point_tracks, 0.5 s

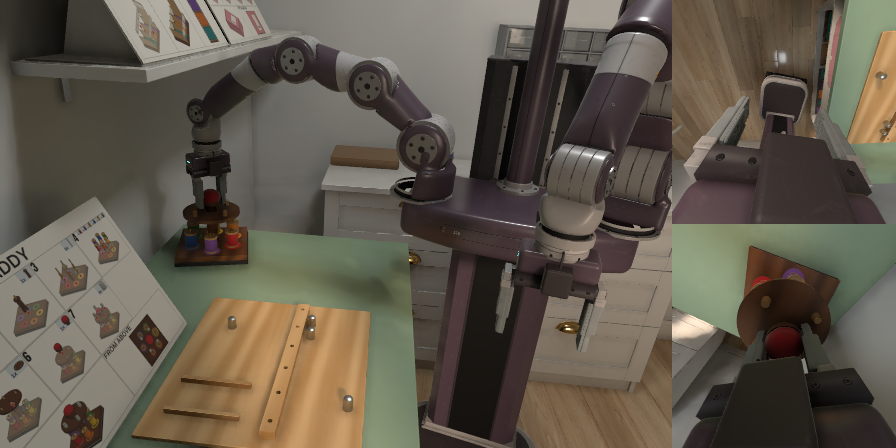R -313 -59 1228, -4 91 41, -80 22 -56, 48. L 281 145 675, -4 91 41, -93 -18 31, 94. Base. Camera 1377, 4 -91 -41
0: (206.6, 153.0, 1.178)
1: (222.3, 196.9, 1.247)
2: (196.8, 202.1, 1.209)
10: (559.1, 250.9, 0.627)
11: (496.6, 318.8, 0.693)
12: (584.9, 339.1, 0.658)
base: (0.000, 0.000, 0.000)

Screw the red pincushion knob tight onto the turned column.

0: (206.7, 153.0, 1.179)
1: (220.8, 200.8, 1.224)
2: (198.8, 198.3, 1.232)
10: (559.2, 251.0, 0.626)
11: (496.5, 318.8, 0.693)
12: (584.8, 339.2, 0.657)
